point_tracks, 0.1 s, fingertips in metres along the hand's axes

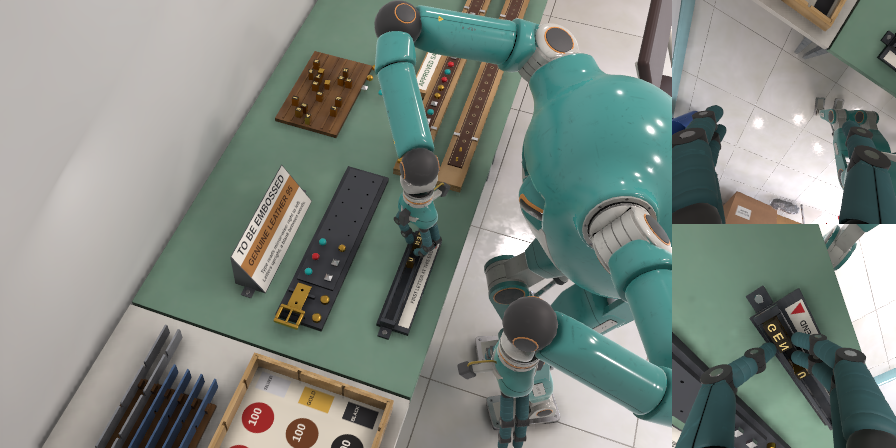R 168 39 1661, 5 62 78, 68 55 -48, 16, tips 0 -17 145, 12 16 146, -12 16 146. L 259 273 1242, 0 60 80, -9 -80 60, 126, tips 0 75 145, 12 -74 147, -12 -74 147. Base. Camera 1394, 0 -60 -80
0: (416.7, 205.2, 1.567)
1: (408.6, 236.9, 1.670)
2: (421.1, 246.6, 1.652)
3 thumb: (0.000, -0.017, 0.145)
4 index: (0.012, 0.016, 0.146)
5 middle: (-0.012, 0.016, 0.146)
10: (513.4, 361.7, 1.146)
11: (490.0, 354.9, 1.286)
12: (509.9, 441.3, 1.199)
13 thumb: (0.000, 0.075, 0.145)
14 index: (0.012, -0.074, 0.147)
15 middle: (-0.012, -0.074, 0.147)
base: (0.000, 0.000, 0.000)

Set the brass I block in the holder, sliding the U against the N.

0: (417.4, 203.3, 1.561)
1: (409.1, 235.1, 1.664)
2: (421.9, 245.0, 1.646)
